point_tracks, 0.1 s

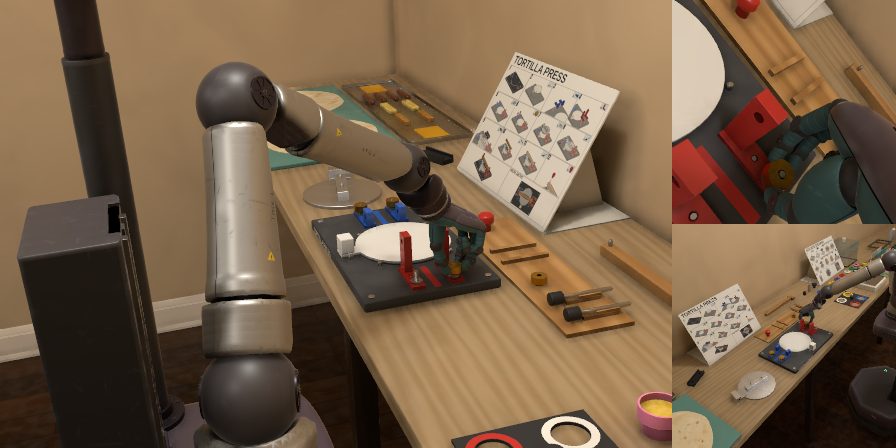R 201 71 1443, 6 92 38, 82 -26 51, 18, tips 14 30 123, 24 63 124, 6 63 124, -10 40 63, -21 39 57. Base. Camera 682, -7 -92 -39
0: (452.4, 199.0, 1.397)
1: (444.2, 267.8, 1.434)
2: (460.8, 261.4, 1.453)
3: (0.014, 0.030, 0.123)
4: (0.024, 0.063, 0.124)
5: (0.006, 0.063, 0.124)
6: (-0.010, 0.040, 0.063)
7: (-0.021, 0.039, 0.057)
base: (0.000, 0.000, 0.000)

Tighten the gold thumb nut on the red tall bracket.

0: (452.1, 198.0, 1.398)
1: (446.0, 264.3, 1.443)
2: (459.4, 262.9, 1.445)
3: (0.019, 0.061, 0.111)
4: (0.021, 0.047, 0.118)
5: (0.005, 0.048, 0.118)
6: (-0.010, 0.040, 0.061)
7: (-0.020, 0.039, 0.056)
